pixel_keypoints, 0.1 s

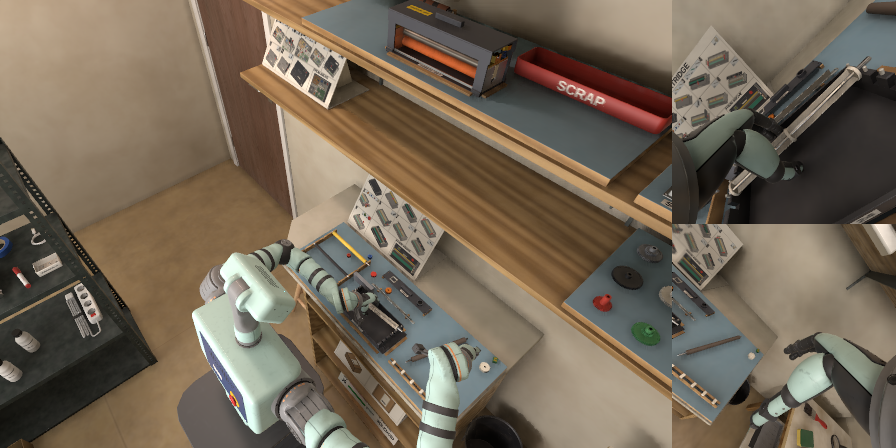R 304 355 1058, 2 67 74, 78 -48 41, 81, tips 13 -10 103, 18 89 104, 3 90 105. L 127 317 1566, 15 64 75, -73 59 -36, 28, tips 13 -19 104, 18 -61 105, 3 -59 105. Base. Camera 1418, -3 -67 -74

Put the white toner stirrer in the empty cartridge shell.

R630677501606729501633692501t500500500 L531600501528633500540618502t499503501i500500500m500487501 B500500500
